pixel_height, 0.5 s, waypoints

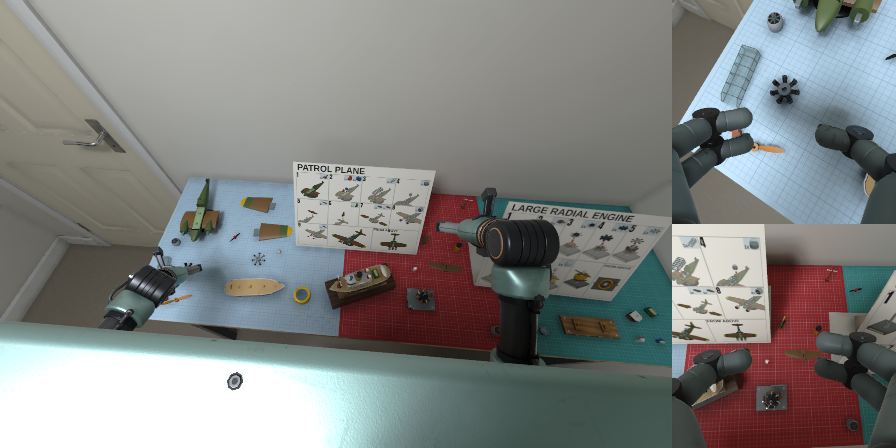R 296 545 319, 10 80 60, 99 -8 -6, 48, tips 0 -34 129, 12 32 130, -12 31 131. L -462 752 277, -32 84 44, 91 15 38, 48, tips 0 33 130, 12 -32 131, -12 -32 131. Base. Camera 863, 0 86 51, 100 0 0

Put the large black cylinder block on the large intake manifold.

R461224318500500500499t500500500i500500500m500500500 L177270100466572527500t500500499i500499499m500499499 B500500500
